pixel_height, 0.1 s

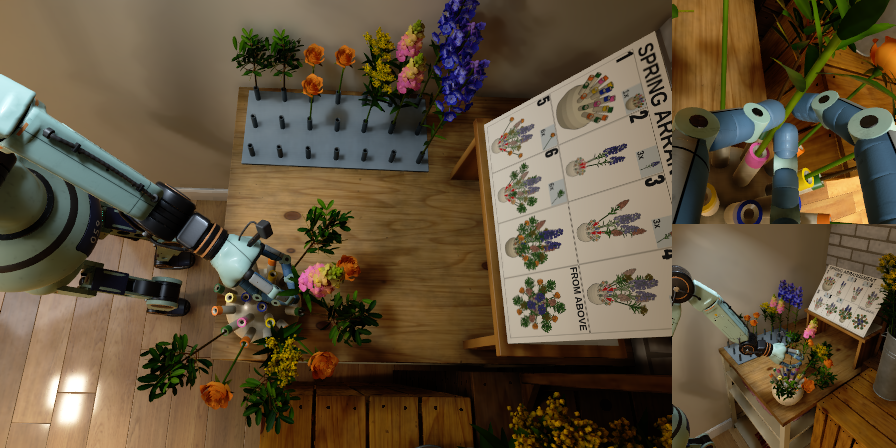R -47 759 126, 79 43 -44, -44 -11 -89, 9, tips 0 -8 144, 12 7 147, -13 9 148. Base. Camera 955, 4 95 32, 100 -4 0

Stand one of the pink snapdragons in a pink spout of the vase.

R289293191500500500491t500509494i497492497m501493498 B500500500
